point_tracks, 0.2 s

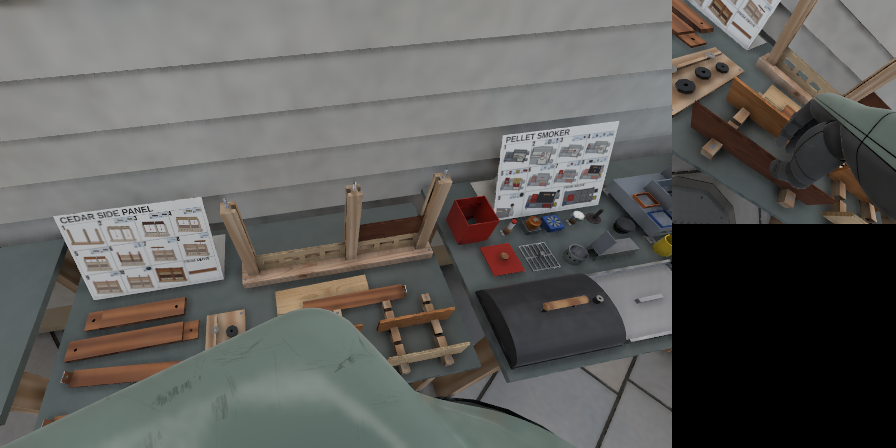R -54 375 824, 0 59 81, -23 -78 58, 22, tips 20 35 148, 27 77 150, 5 77 150, -16 77 145. Base. Head 63 54. Camera 1696, 0 -59 -81
0: (310.8, 358.7, 0.727)
1: (315.3, 379.6, 0.812)
2: (312.1, 362.2, 0.836)
3: (0.020, 0.035, 0.148)
4: (0.027, 0.077, 0.150)
5: (0.005, 0.077, 0.150)
6: (-0.016, 0.077, 0.145)
base: (0.000, 0.000, 0.000)
head: (1.099, 0.938)

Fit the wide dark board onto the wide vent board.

0: (310.8, 358.7, 0.727)
1: (315.3, 379.6, 0.812)
2: (312.1, 362.1, 0.836)
3: (0.020, 0.036, 0.149)
5: (0.005, 0.076, 0.150)
6: (-0.016, 0.078, 0.146)
head: (1.098, 0.938)
